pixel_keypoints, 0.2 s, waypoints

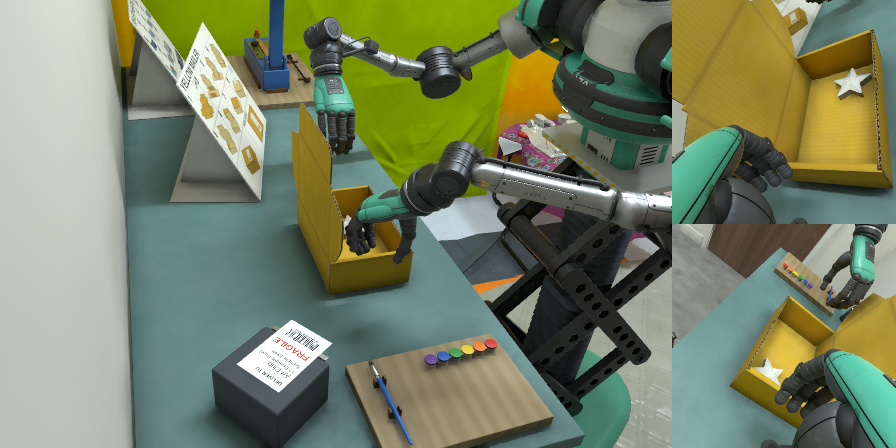R 9 -168 1231, -3 83 56, 27 55 -79, 34, tips 15 22 124, 21 71 125, 4 72 126, -12 72 122, -27 74 109. L 78 41 963, -5 82 56, 78 38 -49, 39, tips 15 -20 124, 21 -74 125, 4 -74 126, -12 -75 122, -27 -77 109. Base. Camera 689, 4 -83 -56

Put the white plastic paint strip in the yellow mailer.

R506296500500371498507386502t500500500i500500500m500500500r500500500l500500500 L572472457578583454549554466t500501500i500500500m500500500r500500500l500500500
